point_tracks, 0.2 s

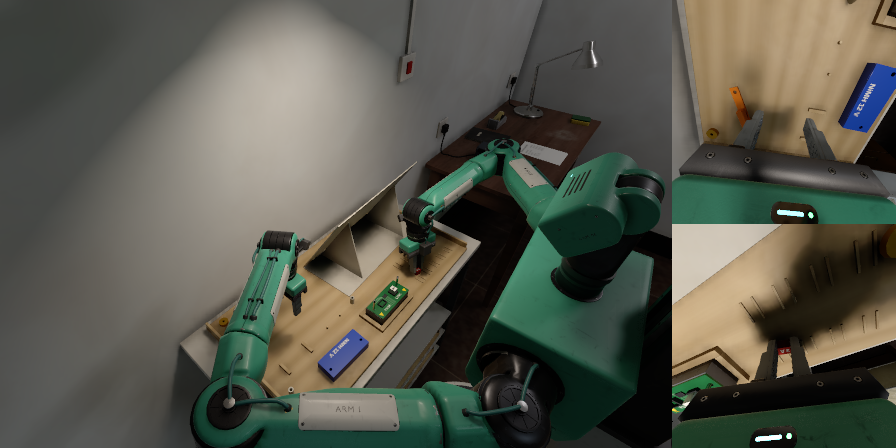R 260 140 1127, 9 84 53, 84 -35 41, 18. L -126 209 917, 0 76 65, 75 43 -50, 57. Camera 882, -1 -76 -65
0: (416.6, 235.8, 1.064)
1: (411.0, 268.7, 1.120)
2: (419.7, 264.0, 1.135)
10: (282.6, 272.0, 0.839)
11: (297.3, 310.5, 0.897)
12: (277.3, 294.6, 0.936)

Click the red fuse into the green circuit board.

0: (416.9, 233.5, 1.049)
1: (412.6, 265.2, 1.111)
2: (417.8, 263.2, 1.117)
10: (282.6, 272.0, 0.839)
11: (297.4, 310.5, 0.897)
12: (277.4, 294.5, 0.936)
